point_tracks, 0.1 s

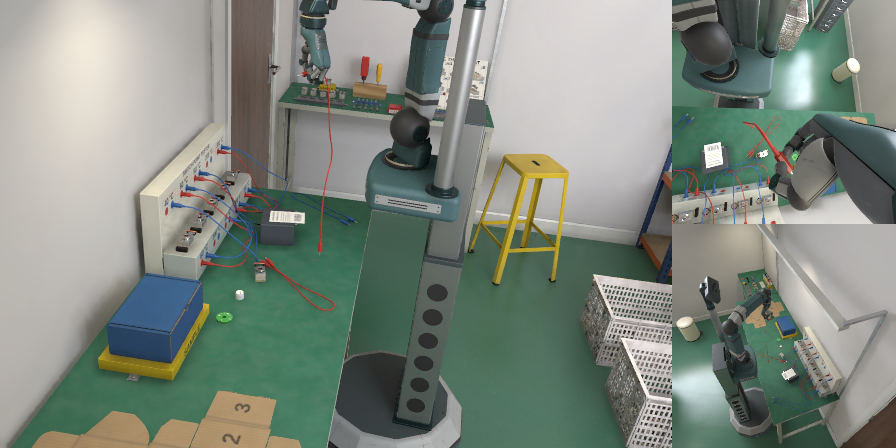R -78 -380 1595, -45 46 77, 46 86 -24, 1, tips 18 35 106, 19 56 108, 6 46 62. Base. Camera 1824, 8 -88 -47
0: (325.3, 44.2, 1.503)
1: (303.2, 72.6, 1.598)
2: (306.8, 78.9, 1.593)
3: (0.018, 0.035, 0.106)
4: (0.019, 0.056, 0.108)
5: (0.006, 0.046, 0.062)
base: (0.000, 0.000, 0.000)

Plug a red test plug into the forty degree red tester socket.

0: (324.6, 46.2, 1.506)
1: (302.8, 74.5, 1.601)
2: (306.2, 80.6, 1.596)
3: (0.019, 0.047, 0.100)
4: (0.022, 0.043, 0.099)
